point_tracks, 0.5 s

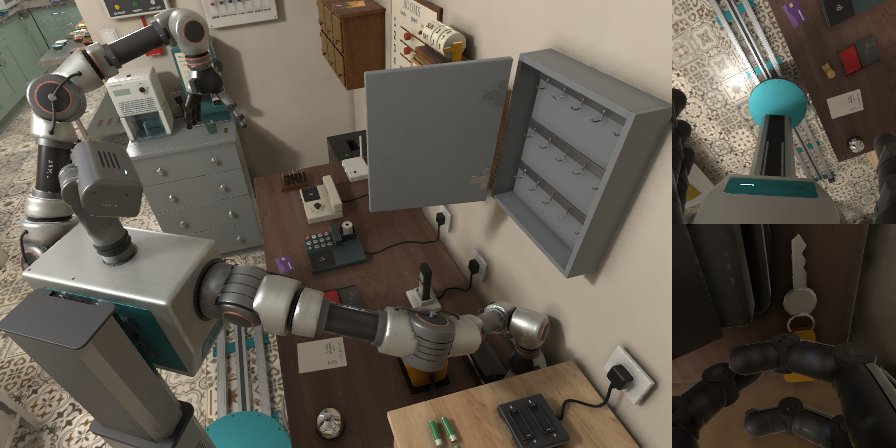R 516 453 1114, 16 86 48, 97 -24 10, 44, tips 0 -24 140, 23 -19 116, 0 37 146, -23 -19 115. L -320 -276 1090, 9 76 65, 96 12 -27, 126, tips 0 76 145, 23 -74 147, 0 -74 147, -23 -74 147. Base. Camera 1861, -8 -76 -65
0: (525.6, 357.1, 1.057)
1: (512.1, 391.2, 1.111)
2: (533.5, 384.7, 1.117)
3: (0.000, -0.024, 0.140)
4: (0.023, -0.019, 0.116)
5: (0.000, 0.037, 0.146)
6: (-0.023, -0.019, 0.115)
10: (202.8, 76.1, 1.012)
11: (240.3, 121.9, 1.070)
12: (192.6, 118.9, 1.110)
13: (0.000, 0.076, 0.145)
14: (0.023, -0.074, 0.147)
15: (0.000, -0.074, 0.147)
16: (-0.023, -0.074, 0.147)
base: (0.000, 0.000, 0.000)

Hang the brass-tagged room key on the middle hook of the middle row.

0: (523.0, 357.8, 1.057)
1: (510.5, 392.0, 1.113)
2: (535.6, 383.6, 1.117)
3: (0.000, -0.033, 0.145)
5: (0.000, 0.039, 0.148)
10: (202.9, 76.1, 1.013)
11: (240.4, 121.9, 1.070)
12: (192.7, 118.9, 1.110)
